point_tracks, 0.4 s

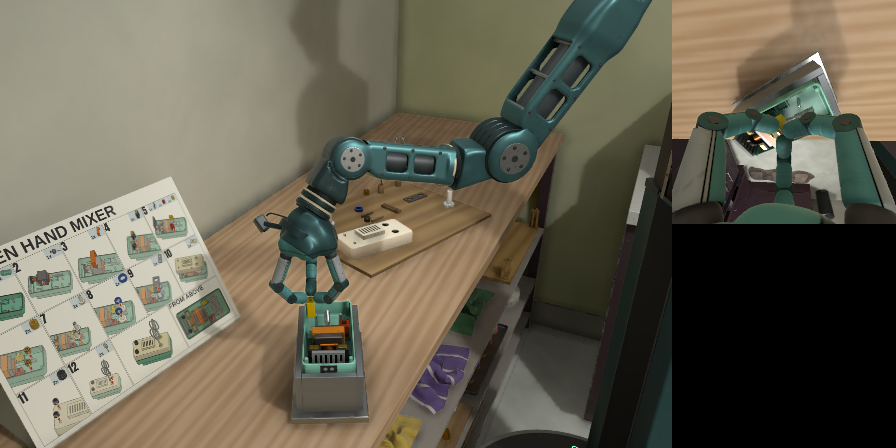R -41 125 1014, 2 92 39, 87 -21 45, 9, tips 0 -15 136, 7 4 132, -13 7 136. Base. Camera 702, -1 -89 -45
0: (307.3, 232.2, 0.968)
1: (302.2, 301.7, 1.008)
2: (317.8, 297.0, 1.021)
3: (0.000, -0.015, 0.136)
4: (0.007, 0.004, 0.132)
5: (-0.013, 0.007, 0.136)
base: (0.000, 0.000, 0.000)

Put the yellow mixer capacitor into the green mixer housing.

0: (308.5, 237.4, 0.974)
1: (305.0, 305.6, 1.015)
2: (315.7, 302.4, 1.024)
3: (0.000, -0.011, 0.133)
5: (-0.007, 0.001, 0.131)
